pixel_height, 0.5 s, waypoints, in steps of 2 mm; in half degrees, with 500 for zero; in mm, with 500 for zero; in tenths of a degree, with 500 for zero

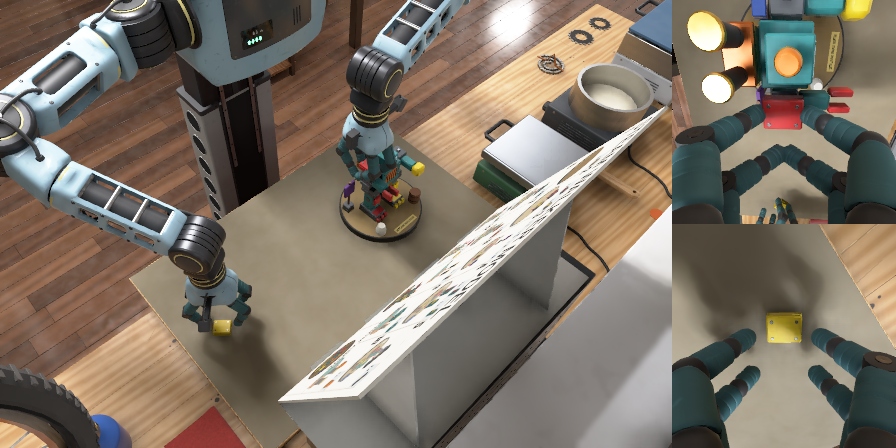R -189 888 436, 0 100 0, -100 0 -4, 44, tips 19 -30 131, 19 30 131, -19 30 131, -19 -30 131. L 67 750 660, -2 100 1, 71 2 -71, 25, tips 19 19 130, 19 -22 131, -19 -5 125, -19 5 125. Base. Camera 1796, 2 81 58, 100 -2 0

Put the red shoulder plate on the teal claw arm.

R220311454500500500501t500500500i500500500m500501500r500500500 L362173517501500501486t500474488i500541476m500522486r500479485 B500500500
